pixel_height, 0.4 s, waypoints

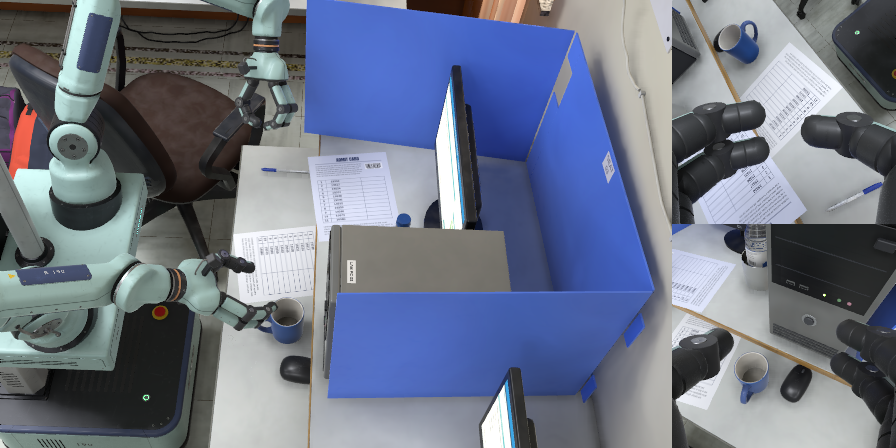R -99 1360 781, 75 59 31, 38 0 -92, 83, tips 0 -54 177, 15 52 178, -15 52 178. L -106 1412 1253, -1 76 -65, -81 37 46, 24, tips 0 24 159, 15 -23 160, -15 -23 160. Camera 1725, 4 82 57, 100 -5 0

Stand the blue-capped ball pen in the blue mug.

R244319370500487499500t500501500i500500500m500501500 L258132274513520493501t500500500i500500500m500500500
